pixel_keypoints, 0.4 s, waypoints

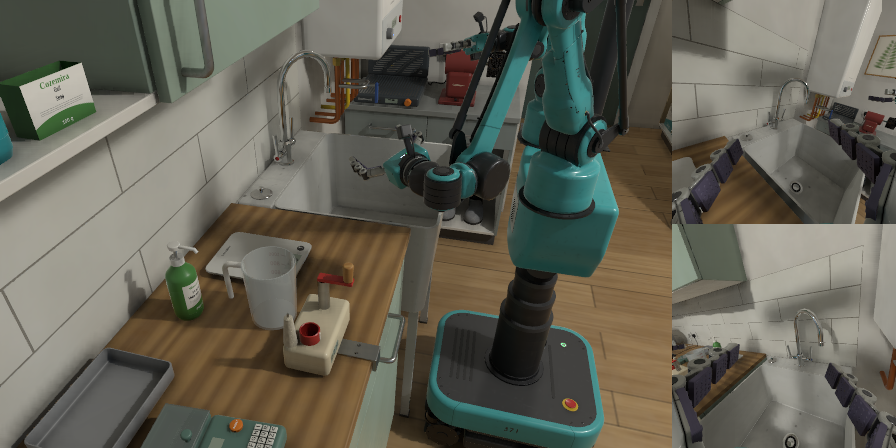R 310 -537 1560, -97 20 -13, -17 -19 97, 116. L 88 -176 1121, -42 -44 80, 82 -56 12, 116. Camera 1089, -2 -83 -56

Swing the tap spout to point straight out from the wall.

R632260520 L564446531561393528513441529
